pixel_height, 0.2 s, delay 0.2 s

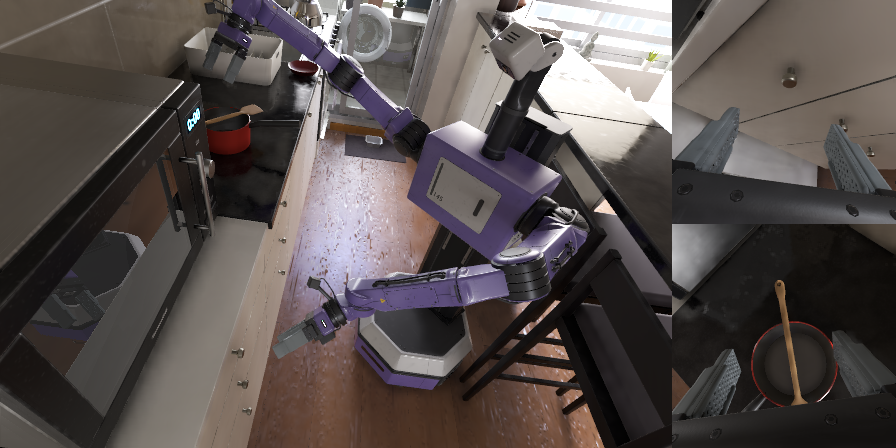R -286 439 1040, -40 82 -42, -72 0 69, 94. L -32 770 391, -82 39 -41, 3 76 65, 86. Camera 856, 8 69 72, 99 -12 0

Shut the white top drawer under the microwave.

R218070416500500500500 L301334102501500500508
